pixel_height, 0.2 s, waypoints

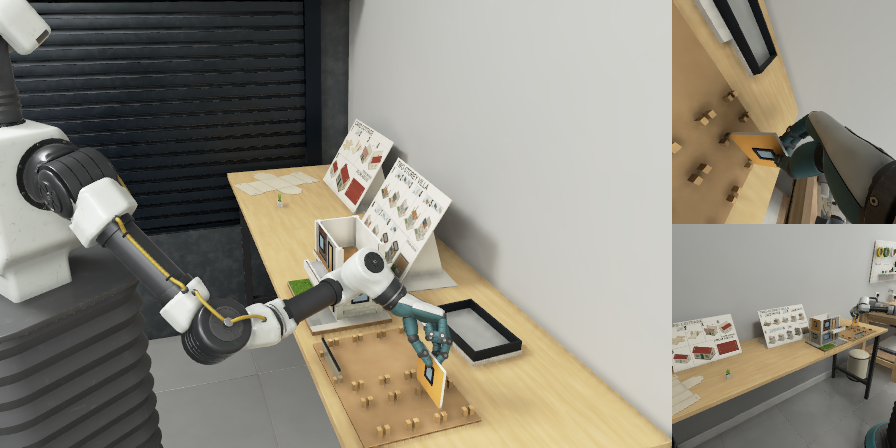R 191 675 937, 20 83 -53, 94 -2 33, 0, tips 15 39 124, 23 54 126, 7 55 125, -10 41 58, -21 40 53. Base. Camera 788, 0 38 92, 100 0 0

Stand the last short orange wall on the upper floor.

R425340132502487508499t502515495i498492497m499493497r500501499l500500500 B500500500
